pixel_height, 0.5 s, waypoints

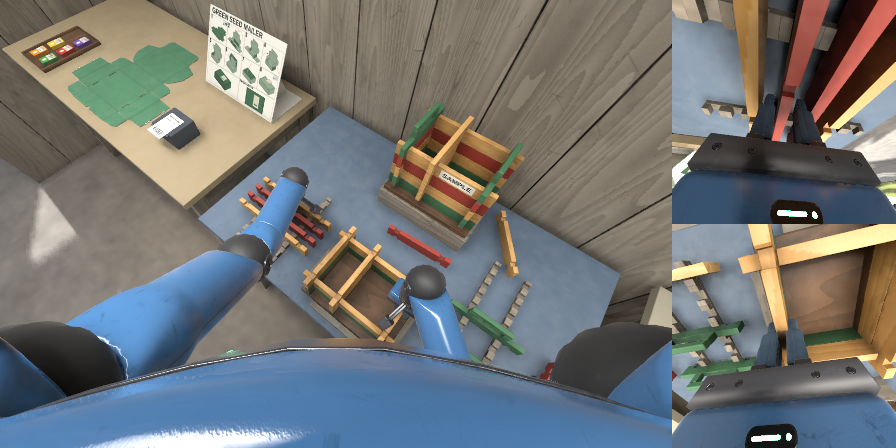R 172 804 175, -1 100 0, -77 0 63, 14. L -166 883 530, -24 95 19, -63 0 -78, 28. Base. Head 0 62. Camera 927, 0 88 47, 100 0 0

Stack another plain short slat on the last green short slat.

R401309119500500500515 L286207044500500500472 B500500500
